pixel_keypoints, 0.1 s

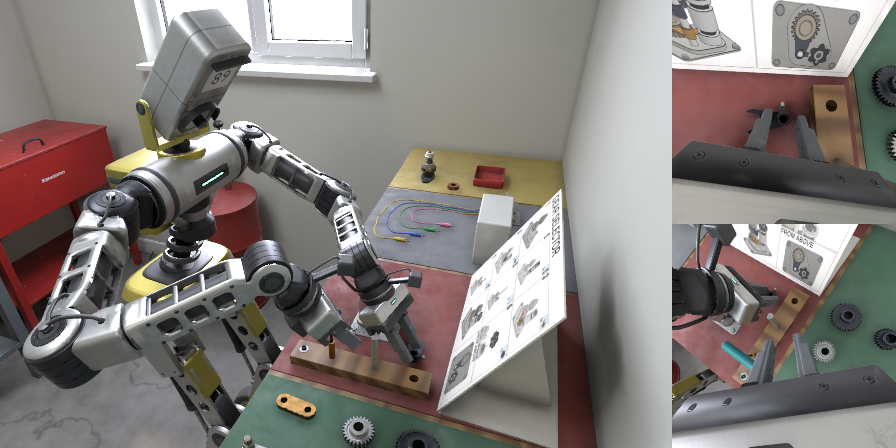R 19 183 748, 55 58 60, 40 44 -80, 26. L 146 245 884, 50 86 12, -56 42 -71, 32. Camera 680, -3 -87 -50

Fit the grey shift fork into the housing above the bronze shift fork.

R468611500 L545610501568699501580675501
